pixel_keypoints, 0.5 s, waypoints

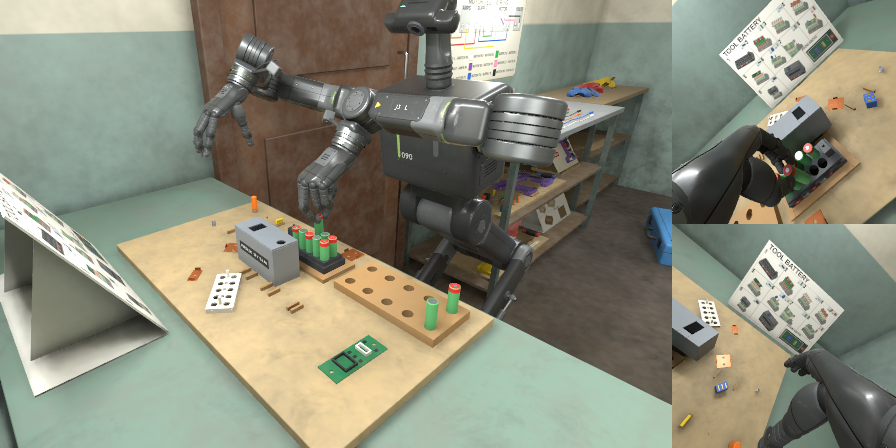R -251 -181 978, 1 90 43, -74 30 -61, 96, tips 15 -12 123, 21 106 124, 4 106 125, -13 107 122, -28 104 102. L -35 -19 841, 1 90 43, 82 -26 51, 9, tips 14 -33 124, 25 -58 126, 6 -55 125, -10 -43 56, -22 -42 51. Base. Camera 468, -1 -90 -43

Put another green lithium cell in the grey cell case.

R386303500413376500369390500t500500500 L482402500486487495478490500t502489496i498508497m500504498r500500500l500500500 B500500500
